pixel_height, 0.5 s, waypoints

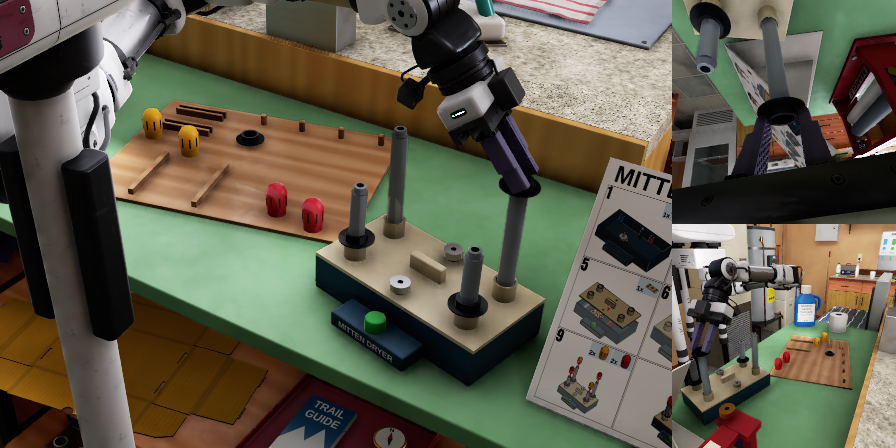R 217 535 896, 54 80 -25, 41 0 91, 28. Base. Camera 768, 1 56 83, 100 -2 0

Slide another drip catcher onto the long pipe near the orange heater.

R515209184500500500472 B500500500
